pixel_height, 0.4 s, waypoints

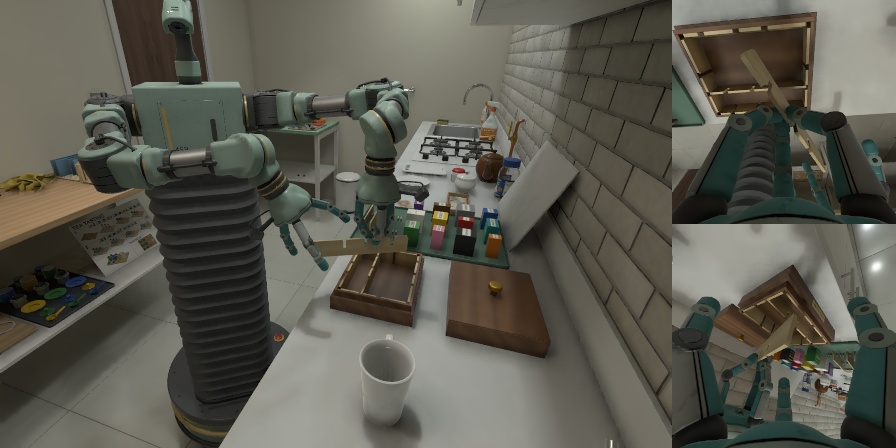R -31 366 649, 55 83 8, -12 -1 99, 142, tips 0 -82 146, 71 41 146, -71 41 146. L 89 357 664, 0 100 0, 13 0 -99, 0, tips 0 10 146, 5 -5 145, -5 -5 145. Base. Camera 533, 1 44 90, 100 -1 0

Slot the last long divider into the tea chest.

R252221222516544509499t500500500i500500500m500500500 L374236176500500500528t500475484i472518475m527517474 B500500500
